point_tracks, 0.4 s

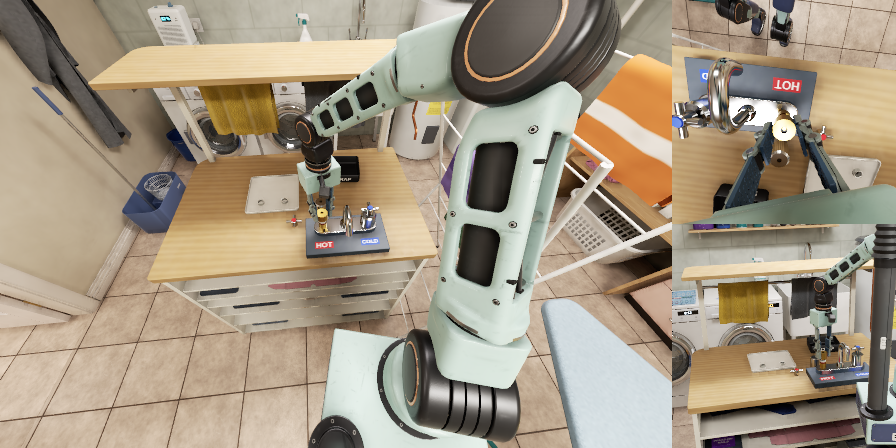R -43 -35 691, 0 60 80, -89 36 -27, 34. Camera 646, 0 -60 -80
0: (318.9, 182.7, 0.596)
1: (328.9, 208.7, 0.699)
2: (312.8, 214.7, 0.684)

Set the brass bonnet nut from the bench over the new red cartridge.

0: (319.1, 185.5, 0.603)
1: (327.7, 211.3, 0.705)
2: (314.5, 216.4, 0.693)
